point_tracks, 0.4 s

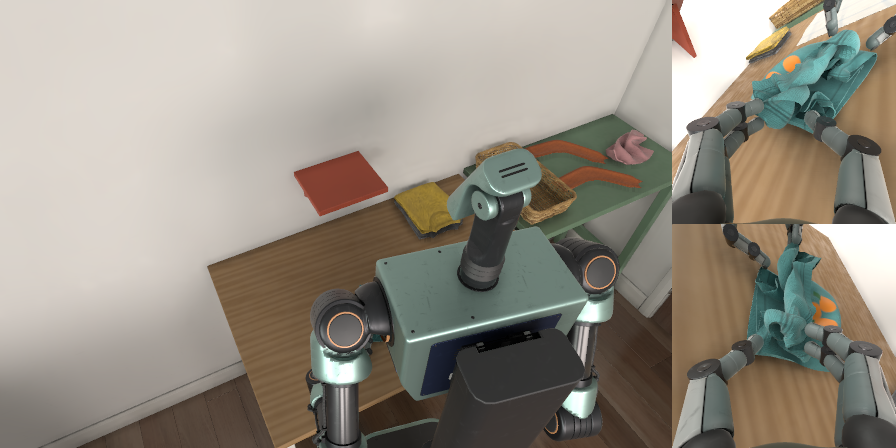R 242 283 1424, -79 18 59, -10 -98 16, 46, tips 0 -32 145, 12 31 146, -12 31 147. L 74 302 1414, 47 -44 76, 66 75 2, 45, tips 0 32 145, 12 -30 146, -12 -30 147. Base. Camera 1297, -3 -68 -74
0: (456.8, 317.5, 1.353)
1: (419.7, 331.7, 1.419)
2: (416.8, 308.8, 1.430)
3: (0.000, -0.032, 0.145)
4: (0.012, 0.031, 0.146)
5: (-0.012, 0.031, 0.147)
10: (341.4, 354.5, 1.322)
11: (368.0, 336.1, 1.415)
12: (353.2, 319.4, 1.413)
13: (0.000, 0.032, 0.145)
14: (0.012, -0.030, 0.146)
15: (-0.012, -0.030, 0.147)
base: (0.000, 0.000, 0.000)

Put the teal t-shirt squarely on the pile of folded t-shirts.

0: (459.2, 312.2, 1.343)
1: (422.3, 328.1, 1.407)
2: (419.3, 304.9, 1.422)
4: (0.012, 0.031, 0.147)
10: (336.5, 347.5, 1.310)
11: (364.0, 333.6, 1.404)
12: (349.8, 315.9, 1.408)
13: (0.000, 0.031, 0.145)
14: (0.012, -0.030, 0.147)
15: (-0.012, -0.030, 0.146)
